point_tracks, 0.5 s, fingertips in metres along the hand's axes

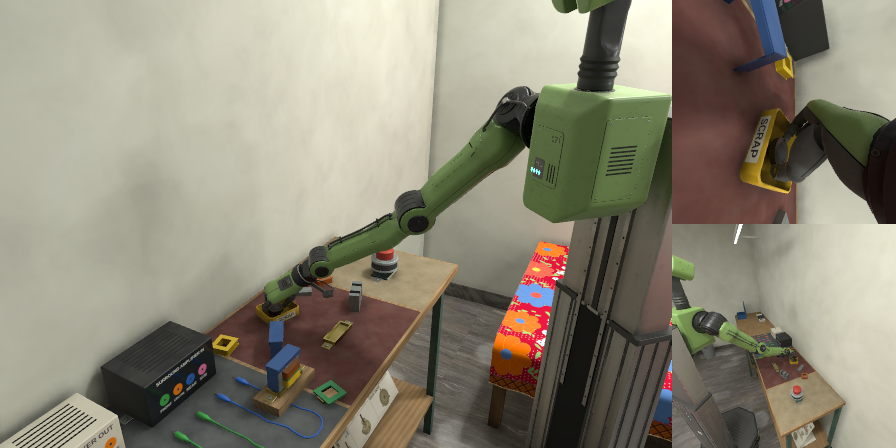R -176 242 1440, -25 56 79, -90 18 -41, 25, tips 14 19 124, 15 73 125, 6 45 63, -10 43 56. Camera 816, -1 -92 -40
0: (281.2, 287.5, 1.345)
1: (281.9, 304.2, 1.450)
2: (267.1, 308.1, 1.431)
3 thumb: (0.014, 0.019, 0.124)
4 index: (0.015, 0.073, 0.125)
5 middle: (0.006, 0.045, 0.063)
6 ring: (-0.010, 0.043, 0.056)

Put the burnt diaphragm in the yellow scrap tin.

0: (281.2, 287.3, 1.345)
1: (282.6, 303.9, 1.450)
2: (266.6, 308.2, 1.431)
3 thumb: (0.014, 0.016, 0.124)
4 index: (0.015, 0.076, 0.125)
5 middle: (0.006, 0.044, 0.063)
